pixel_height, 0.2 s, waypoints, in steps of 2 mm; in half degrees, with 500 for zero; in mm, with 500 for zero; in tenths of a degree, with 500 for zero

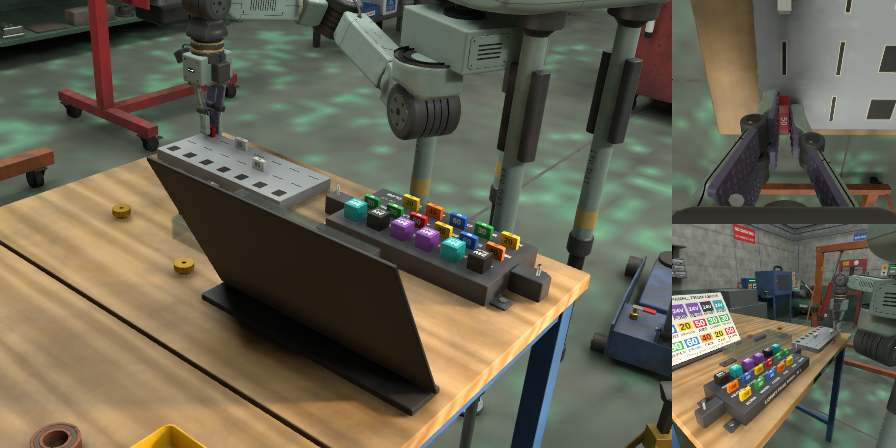R -222 580 1498, 0 100 0, -63 0 -77, 8. Base. Camera 1487, 3 47 88, 100 -5 0

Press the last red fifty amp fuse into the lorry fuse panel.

R209114465500500500492 B500500500
